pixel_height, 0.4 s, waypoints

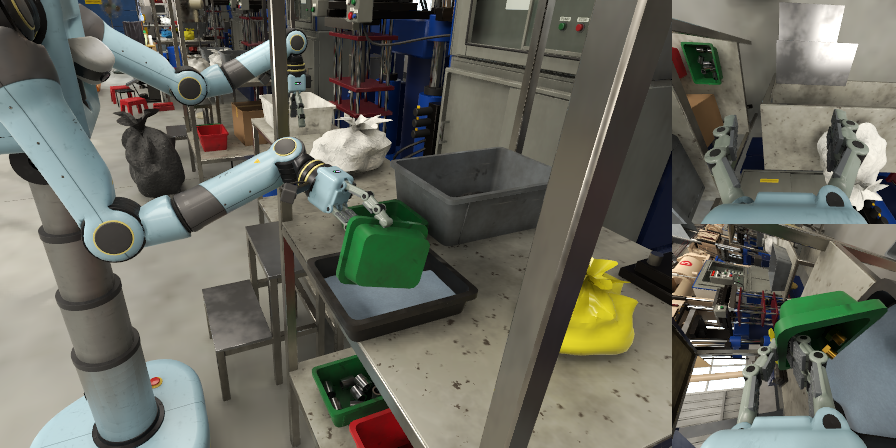R 81 318 607, 71 25 -66, -32 95 1, 4. L -120 331 1317, 0 100 0, -38 0 93, 104. Camera 497, 1 46 89, 100 -1 0

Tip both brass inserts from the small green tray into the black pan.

R382221169466511503497 L295121166
